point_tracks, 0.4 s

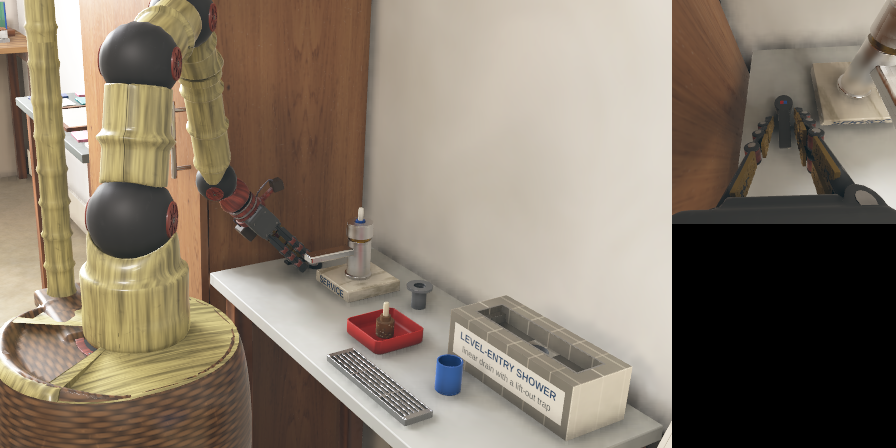R -83 70 1991, 57 57 60, 52 32 -79, 33. Base. Camera 810, 3 -93 -36
0: (263.5, 224.0, 1.919)
1: (291.3, 251.0, 2.012)
2: (303.1, 259.3, 1.970)
base: (0.000, 0.000, 0.000)

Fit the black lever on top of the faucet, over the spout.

0: (263.9, 224.5, 1.920)
1: (294.5, 253.0, 2.004)
2: (300.9, 257.6, 1.981)
